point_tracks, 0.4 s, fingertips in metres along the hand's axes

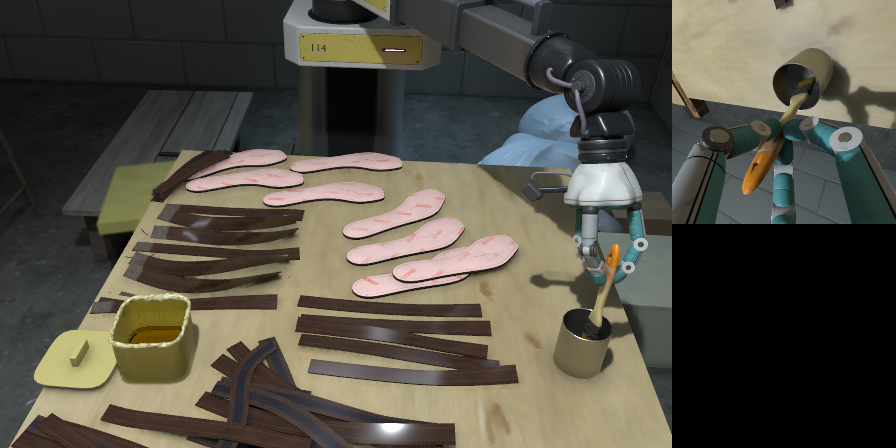R 359 66 874, 6 99 12, 69 -13 71, 6, tips 0 -12 146, 8 3 144, -11 6 146. Camera 704, 0 -82 -57
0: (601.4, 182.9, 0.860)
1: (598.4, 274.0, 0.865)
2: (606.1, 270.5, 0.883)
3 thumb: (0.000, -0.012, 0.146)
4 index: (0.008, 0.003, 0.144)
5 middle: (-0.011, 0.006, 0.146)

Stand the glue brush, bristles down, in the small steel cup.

0: (605.4, 183.4, 0.861)
1: (602.1, 273.9, 0.869)
2: (608.1, 271.2, 0.883)
3 thumb: (0.000, -0.007, 0.144)
4 index: (0.007, 0.003, 0.143)
5 middle: (-0.007, 0.000, 0.143)
